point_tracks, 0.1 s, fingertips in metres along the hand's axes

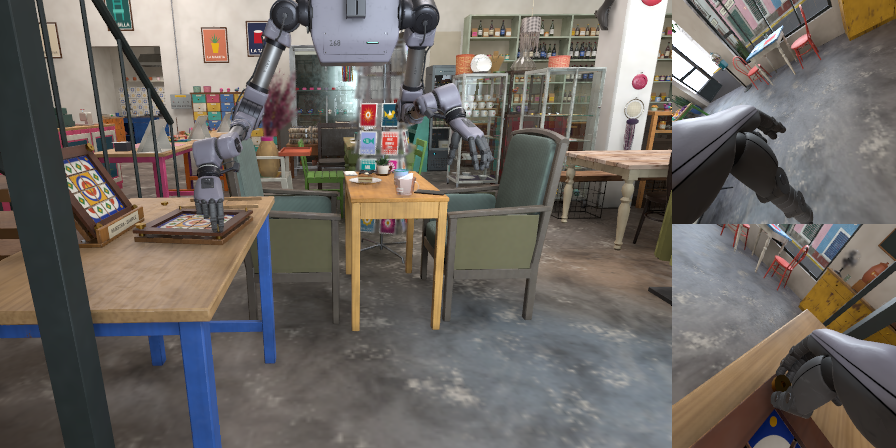R -334 3 1216, 1 96 28, 25 27 -93, 20, tips 14 30 125, 22 65 125, 5 64 126, -12 43 56, -28 40 51. L 389 -184 1307, 1 96 27, -52 -23 82, 96, tips 15 12 123, 26 -105 124, 5 -106 125, -16 -106 122, -40 -102 103. Base. Camera 1162, -1 -96 -27
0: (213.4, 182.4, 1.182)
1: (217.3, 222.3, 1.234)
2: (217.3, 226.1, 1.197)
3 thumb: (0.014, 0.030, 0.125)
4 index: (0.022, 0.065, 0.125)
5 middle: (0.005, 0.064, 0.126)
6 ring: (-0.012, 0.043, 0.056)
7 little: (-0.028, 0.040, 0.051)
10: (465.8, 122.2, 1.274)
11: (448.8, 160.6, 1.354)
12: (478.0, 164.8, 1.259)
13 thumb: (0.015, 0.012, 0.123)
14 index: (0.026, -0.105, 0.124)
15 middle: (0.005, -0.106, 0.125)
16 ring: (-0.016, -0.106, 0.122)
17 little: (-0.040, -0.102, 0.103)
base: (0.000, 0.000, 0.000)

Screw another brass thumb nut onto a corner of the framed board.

0: (214.3, 182.5, 1.181)
1: (220.0, 223.2, 1.225)
2: (215.9, 225.5, 1.202)
3 thumb: (0.017, 0.044, 0.120)
4 index: (0.022, 0.058, 0.123)
5 middle: (0.005, 0.056, 0.123)
7 little: (-0.027, 0.039, 0.051)
10: (466.0, 122.1, 1.274)
11: (449.0, 160.6, 1.354)
12: (478.2, 164.8, 1.258)
